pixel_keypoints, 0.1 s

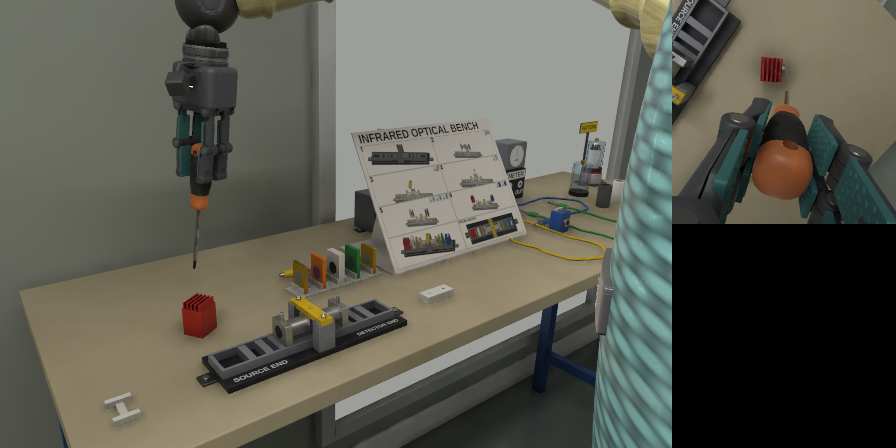R -201 -87 800, -12 93 34, -83 -28 49, 31. Camera 433, 0 -95 -32

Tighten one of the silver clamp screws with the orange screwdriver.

R399290482412417495385412473
